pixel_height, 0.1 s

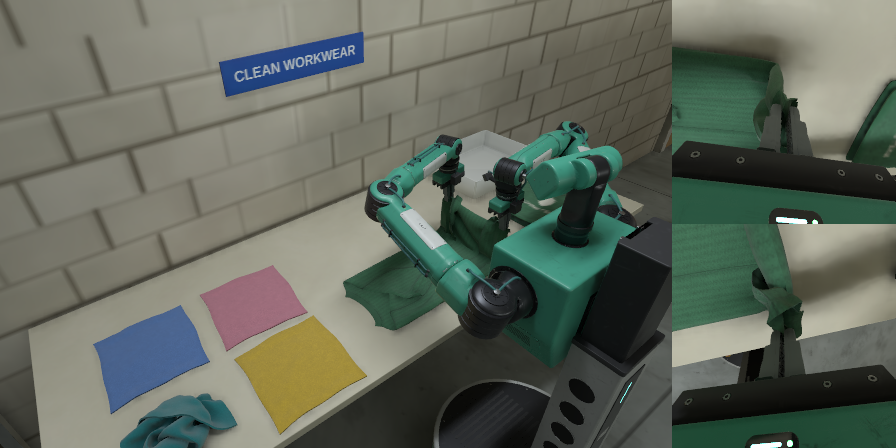R 499 847 1144, 11 99 7, 82 -13 56, 3. L 362 850 1334, 13 99 7, 82 -15 56, 8. Base. Camera 1025, -3 58 81, 100 5 0

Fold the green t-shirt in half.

R506223178500500500501 L450194177501500500498 B499512500
